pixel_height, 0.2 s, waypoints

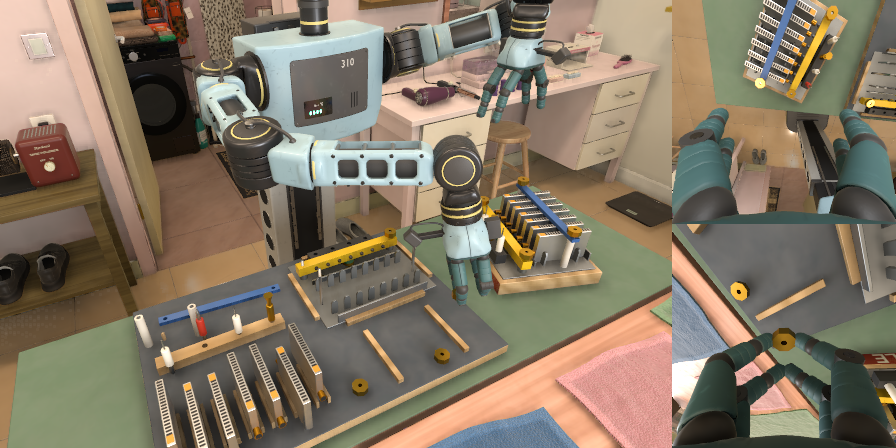R 205 502 544, 19 97 -15, 6 14 99, 18, tips 19 -17 130, 19 17 131, -19 7 127, -19 -5 127. L 343 315 875, 0 100 0, -85 0 -53, 112, tips 19 66 131, 19 -66 131, -19 -66 131, -19 66 131. Base. Camera 607, -2 56 83, 100 3 0

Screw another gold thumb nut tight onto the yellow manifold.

R444276109488436514485t500512496i500480491m500491496r500508496 L511106291500500500500
